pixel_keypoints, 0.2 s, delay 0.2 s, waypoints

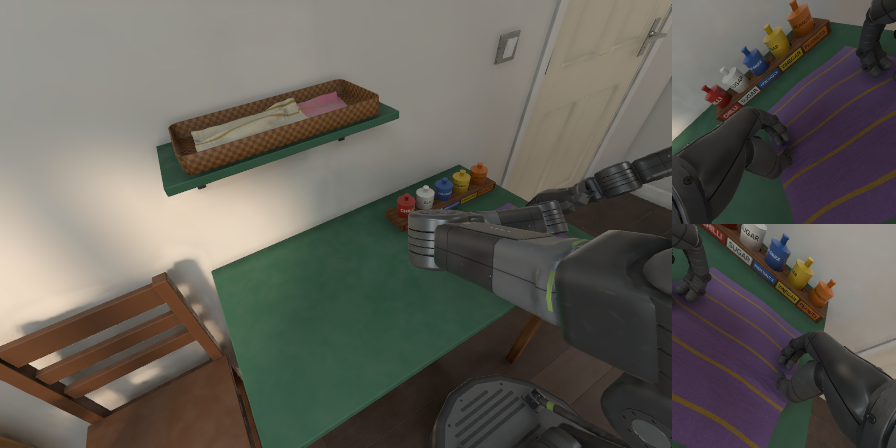R 611 -4 905, 5 77 64, -53 -53 67, 11, tips 17 40 119, 23 68 124, 6 66 122, -10 40 61, -21 40 55. L 444 67 850, 14 72 67, 40 58 -71, 12, tips 16 -40 120, 23 -67 124, 6 -67 123, -10 -40 61, -21 -39 55. Base. Camera 1416, -10 -75 -66

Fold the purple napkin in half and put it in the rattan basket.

R717446500710505490692489509t498481505i501504502m501506503r500500505l500499504 L665487500663543489648524510t499518505i501493502m500493504r500500502l499500503 B500500500
